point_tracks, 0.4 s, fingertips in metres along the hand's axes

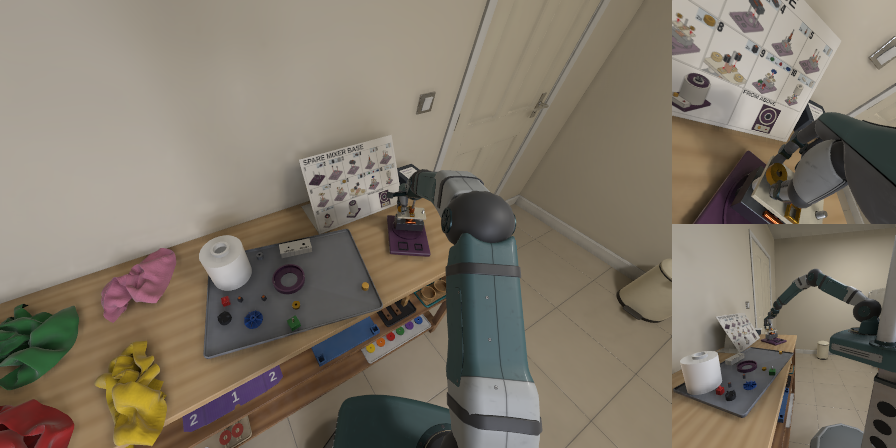R 244 -60 970, -1 69 73, 11 -72 68, 7, tips 8 32 124, 21 64 126, 6 44 71. Base. Camera 780, 0 -70 -71
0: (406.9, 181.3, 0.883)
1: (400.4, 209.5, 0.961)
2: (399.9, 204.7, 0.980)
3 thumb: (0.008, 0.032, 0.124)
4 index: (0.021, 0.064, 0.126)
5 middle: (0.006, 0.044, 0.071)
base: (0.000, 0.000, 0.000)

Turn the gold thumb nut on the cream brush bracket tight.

0: (407.2, 181.3, 0.883)
1: (400.5, 208.9, 0.964)
2: (400.2, 205.3, 0.977)
3 thumb: (0.017, 0.030, 0.124)
4 index: (0.015, 0.065, 0.126)
